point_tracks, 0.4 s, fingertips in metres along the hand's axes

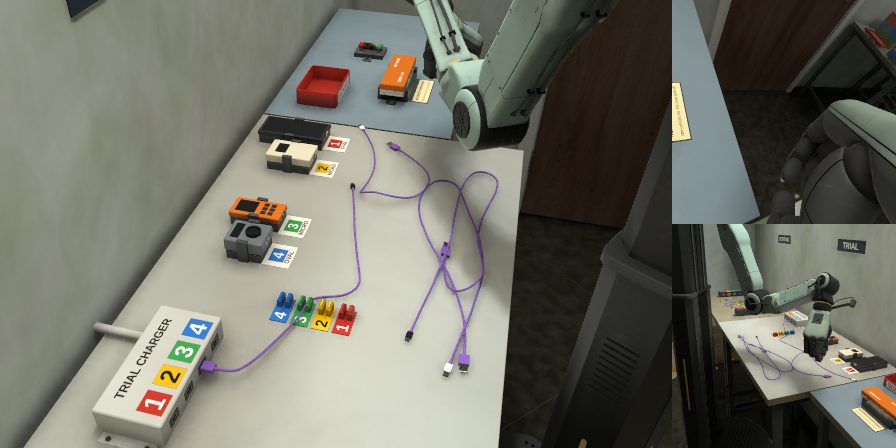R 229 -308 1412, -11 78 61, 89 -20 41, 4, tips 22 40 129, 24 73 131, 8 53 90, -13 48 80. Base. Camera 1620, 1 -78 -62
0: (455.3, 23.3, 1.338)
1: (438.5, 78.6, 1.407)
2: (447.6, 77.3, 1.416)
3 thumb: (0.022, 0.040, 0.129)
4 index: (0.024, 0.073, 0.131)
5 middle: (0.008, 0.053, 0.090)
6 ring: (-0.013, 0.048, 0.080)
base: (0.000, 0.000, 0.000)

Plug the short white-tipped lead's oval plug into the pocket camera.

0: (436.6, 32.6, 1.347)
1: (421.9, 86.4, 1.420)
2: (431.5, 85.0, 1.428)
6 ring: (-0.013, 0.048, 0.079)
